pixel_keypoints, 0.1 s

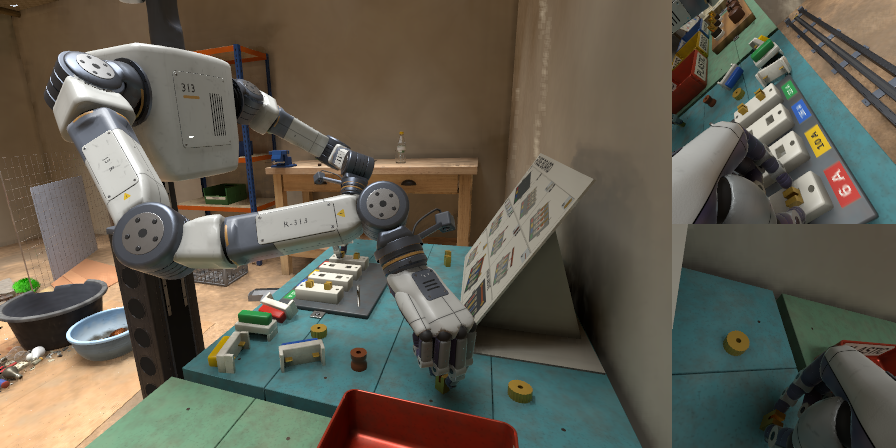R 138 190 472, 5 97 25, 49 20 -85, 2, tips 15 34 125, 16 60 126, 6 43 74, -10 40 66, -21 39 60. L 12 66 895, 4 97 23, 35 -23 91, 11, tips 15 -29 124, 15 -63 125, 7 -45 63, -10 -43 56, -22 -42 51. Base. Camera 1138, -5 -97 -25

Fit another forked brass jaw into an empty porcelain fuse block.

R608591500600713497611725505t501508496i501492496m501500498r500501497l501500497 L503456495507526499502532491t500500500i500497500m500501502r500500502l500501503 B500500500
